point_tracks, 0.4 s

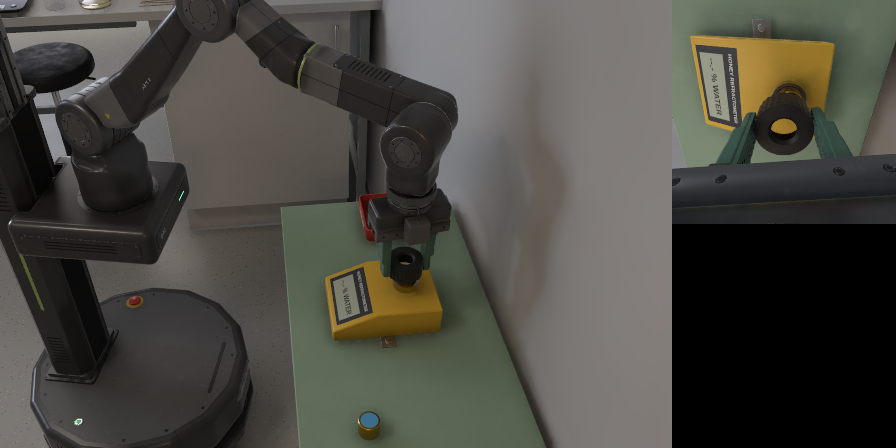R 106 61 1035, 0 77 64, 97 -16 19, 53. Camera 1648, 0 -77 -63
0: (409.2, 200.9, 0.959)
1: (381.4, 267.0, 1.029)
2: (426.5, 258.9, 1.042)

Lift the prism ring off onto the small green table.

0: (384.2, 231.8, 0.903)
1: (360.3, 289.7, 0.988)
2: (401.2, 300.4, 0.971)
